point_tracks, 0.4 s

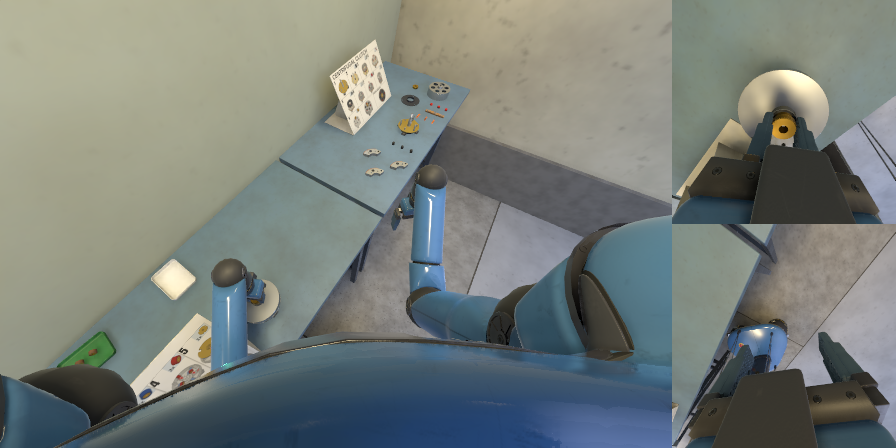R 246 -3 832, 0 50 86, 99 -14 8, 94. L -255 234 785, 0 51 86, 100 8 -5, 32. Base. Camera 895, 0 -51 -86
0: (418.4, 201.4, 0.728)
1: (391.6, 224.5, 0.827)
2: (424.2, 219.7, 0.837)
10: (242.5, 285.5, 0.682)
11: (262.7, 297.3, 0.784)
12: (246.7, 295.8, 0.786)
base: (0.000, 0.000, 0.000)

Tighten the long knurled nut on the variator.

0: (418.3, 201.4, 0.728)
1: (391.6, 224.5, 0.827)
2: (424.1, 219.7, 0.837)
10: (242.5, 285.5, 0.682)
11: (264.6, 297.7, 0.784)
12: (244.9, 295.3, 0.787)
